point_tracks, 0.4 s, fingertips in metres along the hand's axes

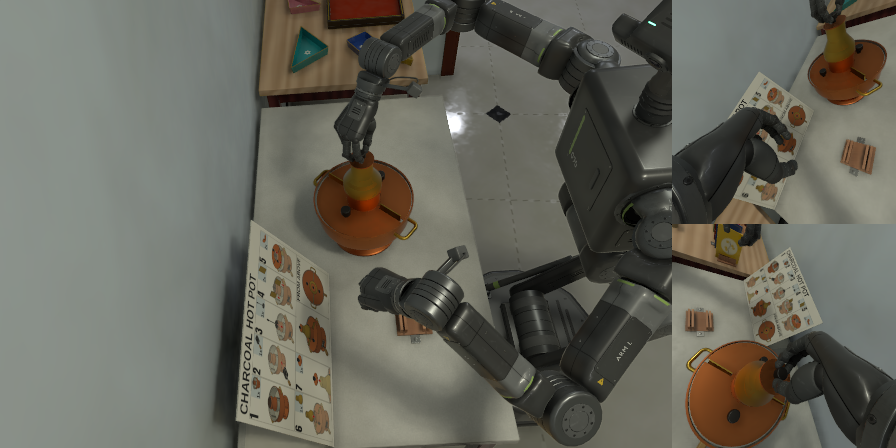R 59 -166 1191, 9 55 83, -61 69 -39, 13, tips 15 31 124, 24 60 125, 6 59 125, -10 43 56, -22 42 51. L 100 148 988, 11 49 86, 77 51 -39, 33, tips 15 -23 125, 23 -70 125, 6 -70 125, -10 -41 66, -21 -39 60. Base. Camera 1932, -6 -57 -82
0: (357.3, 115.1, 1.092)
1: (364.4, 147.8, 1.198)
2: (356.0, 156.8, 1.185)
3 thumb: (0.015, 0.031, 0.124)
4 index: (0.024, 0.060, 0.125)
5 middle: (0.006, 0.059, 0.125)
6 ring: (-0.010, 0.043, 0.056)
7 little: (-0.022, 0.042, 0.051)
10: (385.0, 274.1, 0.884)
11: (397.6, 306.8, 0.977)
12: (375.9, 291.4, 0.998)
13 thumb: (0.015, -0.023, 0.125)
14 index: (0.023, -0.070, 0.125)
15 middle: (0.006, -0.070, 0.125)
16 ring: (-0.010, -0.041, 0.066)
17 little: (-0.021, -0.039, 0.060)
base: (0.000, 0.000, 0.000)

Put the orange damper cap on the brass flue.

0: (357.4, 114.9, 1.091)
1: (364.7, 147.3, 1.198)
2: (355.8, 156.9, 1.184)
3 thumb: (0.015, 0.030, 0.124)
4 index: (0.024, 0.061, 0.125)
5 middle: (0.006, 0.061, 0.125)
7 little: (-0.021, 0.042, 0.051)
10: (385.0, 274.2, 0.884)
11: (397.7, 306.9, 0.977)
12: (375.8, 291.4, 0.998)
13 thumb: (0.015, -0.022, 0.125)
17 little: (-0.021, -0.039, 0.059)
